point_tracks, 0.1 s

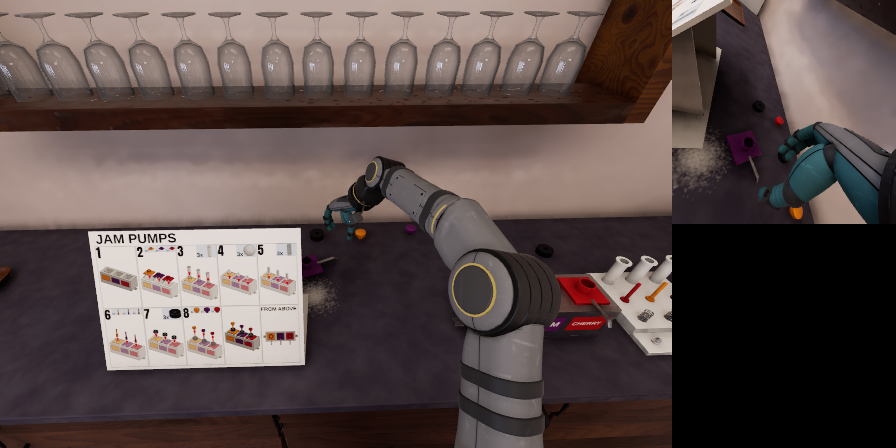R 9 17 757, 0 78 62, -74 -41 53, 48, tips 13 9 105, 18 70 106, 4 70 106. Base. Camera 661, 0 -78 -63
0: (338.9, 188.0, 0.682)
1: (349.3, 235.9, 0.739)
2: (328.6, 224.1, 0.775)
3: (0.013, 0.009, 0.105)
4: (0.018, 0.070, 0.106)
5: (0.004, 0.070, 0.106)
base: (0.000, 0.000, 0.000)

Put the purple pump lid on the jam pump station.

0: (314.0, 194.2, 0.718)
1: (325.4, 239.4, 0.775)
2: (306.9, 227.4, 0.812)
